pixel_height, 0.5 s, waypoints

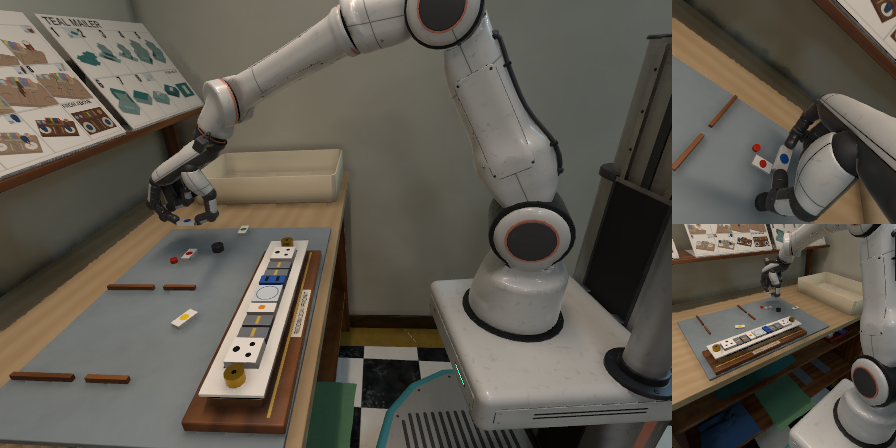R -351 337 715, -1 100 0, -99 -1 13, 21, tips 24 38 155, 24 97 156, 9 64 92, -14 60 82, -31 59 74. Base. Camera 429, -3 45 89, 100 6 0

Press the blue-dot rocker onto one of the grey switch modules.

R217258091499497499485t500502499i501498499m500499500r500499500l501500500
